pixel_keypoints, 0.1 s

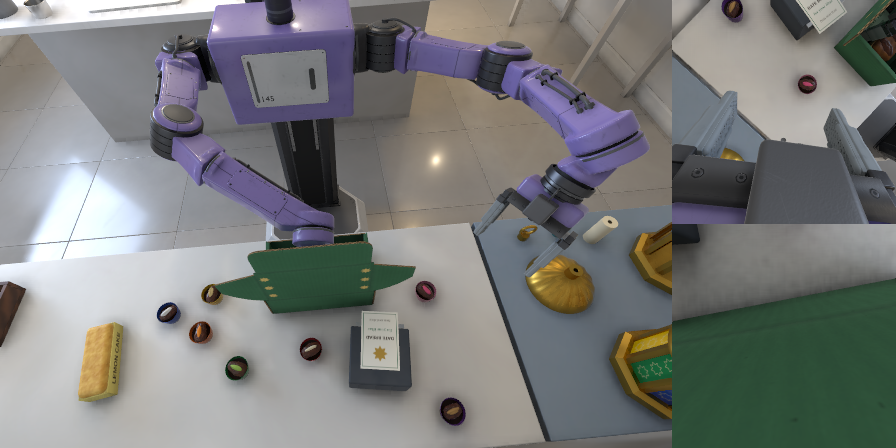R -33 159 793, 5 71 71, -100 8 -1, 86. L 297 41 582, -36 73 58, -63 -65 43, 94. Base. Camera 777, -4 -53 -85

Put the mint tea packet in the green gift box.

R481551501506596501465601501 L719453500 B500500500
